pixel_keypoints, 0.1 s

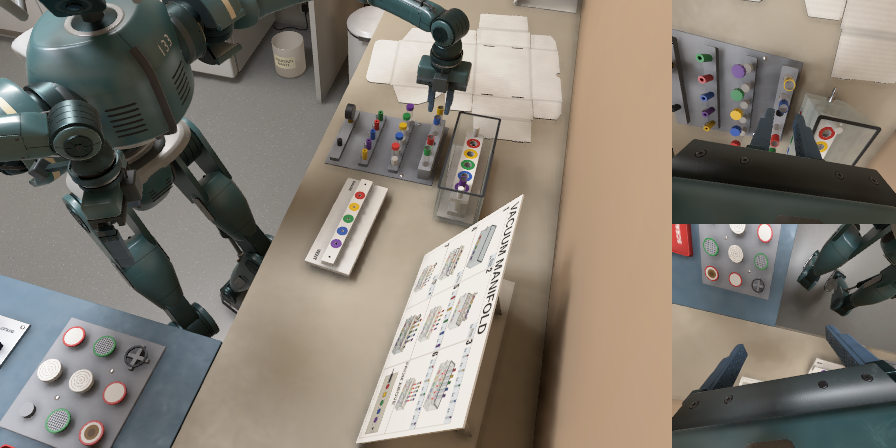R -328 8 876, 3 62 79, -15 -78 61, 110. L 242 -275 1296, 4 61 79, 95 23 -23, 27. Base. Camera 992, -4 -61 -79

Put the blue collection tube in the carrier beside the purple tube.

R266429500 L607261503611328503592323503 B500500500
